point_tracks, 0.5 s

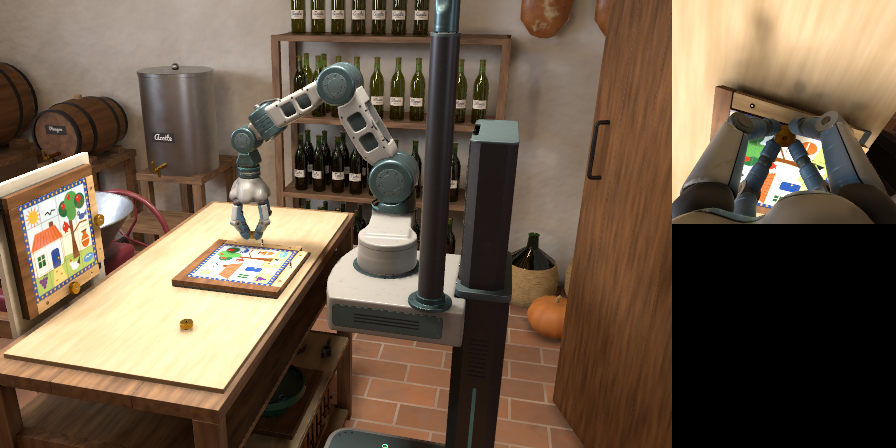R -231 21 1696, -1 94 35, 75 24 -62, 22, tips 0 -20 157, 22 0 157, 0 21 158, -19 0 157. Base. Camera 1510, 0 -94 -35
0: (249.1, 189.1, 1.654)
1: (245.9, 228.8, 1.709)
2: (256.1, 232.6, 1.683)
3: (0.000, -0.020, 0.157)
4: (0.022, 0.000, 0.157)
5: (0.000, 0.021, 0.158)
6: (-0.019, 0.000, 0.157)
base: (0.000, 0.000, 0.000)

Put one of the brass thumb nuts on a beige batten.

0: (258.7, 188.1, 1.661)
1: (257.1, 228.5, 1.711)
2: (264.3, 230.7, 1.695)
3: (0.000, -0.009, 0.152)
4: (0.005, 0.000, 0.149)
5: (0.002, 0.004, 0.149)
6: (-0.006, 0.000, 0.150)
